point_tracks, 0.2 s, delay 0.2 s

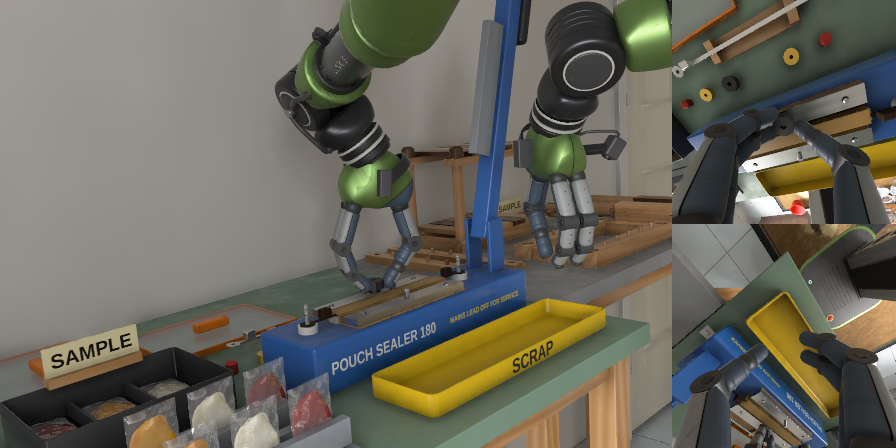R 260 30 824, 9 98 17, 20 15 -97, 35, tips 0 -27 146, 12 25 146, -12 25 146. L 47 64 848, 0 99 15, 97 -3 23, 16, tips 0 19 145, 12 -15 147, -12 -15 147. Base. Camera 292, -9 -98 -17
0: (551.8, 146.4, 0.804)
1: (544.0, 244.1, 0.850)
2: (567.5, 252.5, 0.797)
3: (0.000, -0.027, 0.146)
4: (0.012, 0.025, 0.146)
5: (-0.012, 0.025, 0.146)
10: (374.7, 177.1, 0.830)
11: (387.9, 275.1, 0.852)
12: (359.1, 276.6, 0.843)
13: (0.000, 0.019, 0.145)
14: (0.012, -0.015, 0.147)
15: (-0.012, -0.015, 0.147)
base: (0.000, 0.000, 0.000)

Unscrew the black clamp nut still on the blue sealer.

0: (551.6, 146.6, 0.804)
1: (543.8, 244.2, 0.850)
2: (567.1, 252.7, 0.798)
3: (0.000, -0.026, 0.146)
10: (374.3, 177.2, 0.833)
11: (380.3, 275.2, 0.853)
12: (365.8, 276.6, 0.844)
13: (0.000, -0.019, 0.121)
14: (0.012, 0.016, 0.129)
15: (-0.012, 0.014, 0.131)
